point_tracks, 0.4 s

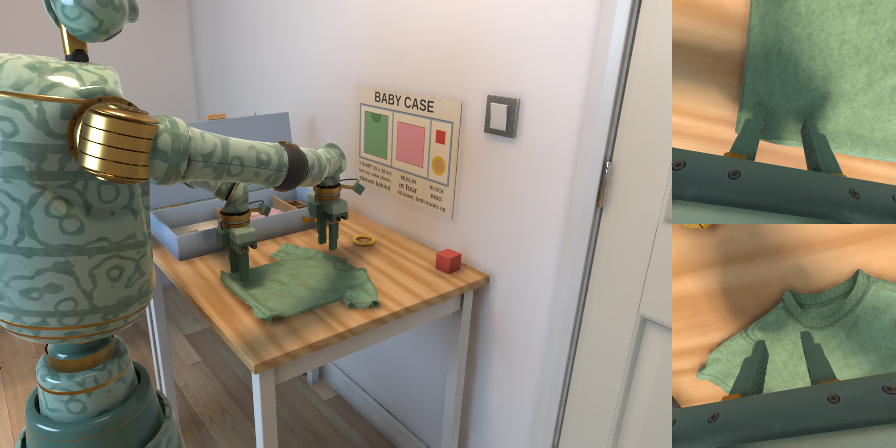R -21 46 1368, 0 93 36, 58 30 -76, 37. L -227 111 1272, 0 93 36, 56 30 -77, 40. Base. Camera 592, 0 -93 -36
0: (326.4, 195.9, 1.325)
1: (320.3, 237.4, 1.390)
2: (333.1, 244.7, 1.346)
10: (235.1, 222.9, 1.229)
11: (244.1, 275.3, 1.249)
12: (233.2, 265.8, 1.296)
base: (0.000, 0.000, 0.000)

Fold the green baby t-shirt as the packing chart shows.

0: (321.5, 201.4, 1.353)
1: (315.4, 241.7, 1.420)
2: (328.4, 249.3, 1.374)
10: (235.1, 224.1, 1.230)
11: (244.1, 276.4, 1.250)
12: (233.3, 266.9, 1.297)
